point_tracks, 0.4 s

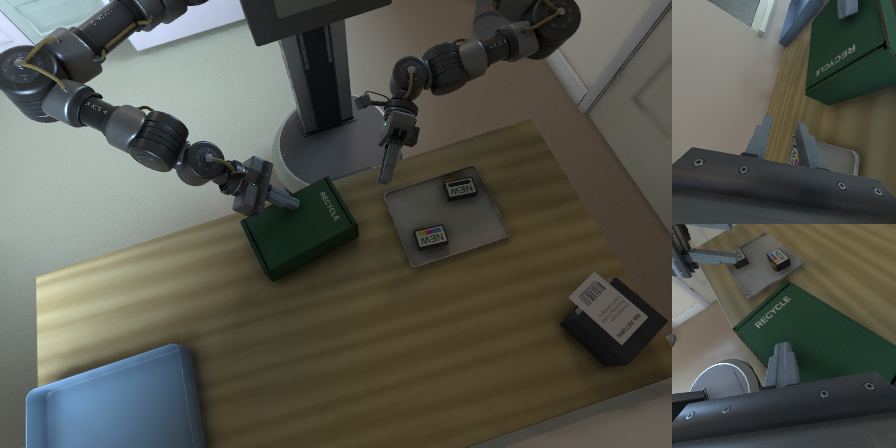R -94 -44 869, 77 32 56, -13 93 -35, 0. L 100 -96 827, -23 97 -5, -7 4 100, 33. Base. Camera 872, -9 -37 -92
0: (241.4, 181.3, 0.802)
1: (292.2, 198.3, 0.873)
2: (290.6, 206.7, 0.866)
10: (397.4, 119.7, 0.834)
11: (381.8, 177.9, 0.854)
12: (386.7, 173.9, 0.801)
base: (0.000, 0.000, 0.000)

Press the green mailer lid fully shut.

0: (240.9, 182.0, 0.804)
1: (291.6, 198.9, 0.874)
2: (290.0, 207.4, 0.867)
10: (427.4, 135.7, 0.800)
11: (426.0, 197.7, 0.822)
12: (434.9, 194.9, 0.769)
